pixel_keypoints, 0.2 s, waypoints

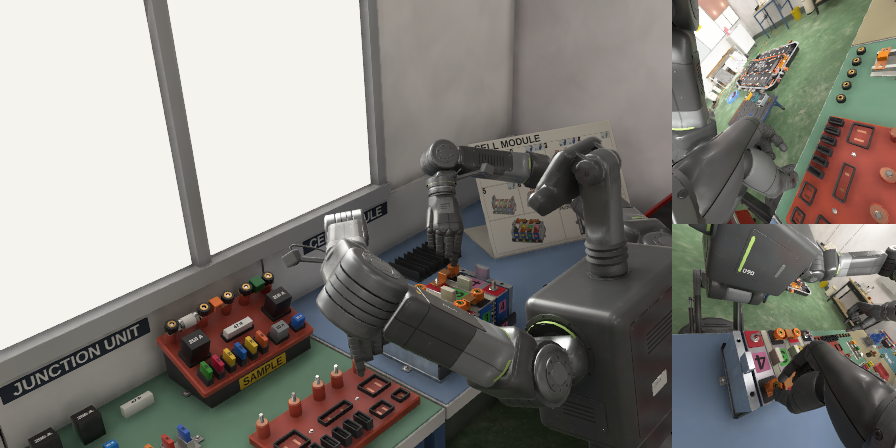R 254 75 1555, 8 91 41, -3 41 -91, 1, tips 15 35 124, 16 58 125, 6 43 75, -10 40 66, -21 39 60. L 37 233 1219, 8 91 41, -17 -40 90, 20, tips 15 -22 124, 15 -71 126, 7 -43 74, -10 -40 66, -22 -39 59. Base. Camera 1724, -8 -91 -41

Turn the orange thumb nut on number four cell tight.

R614475499611547501618554498t500501500i500500500m500500500r500500500l500500500 L516613499518691502523714498t500500500i500500500m500500500r500500500l501500499 B500500500
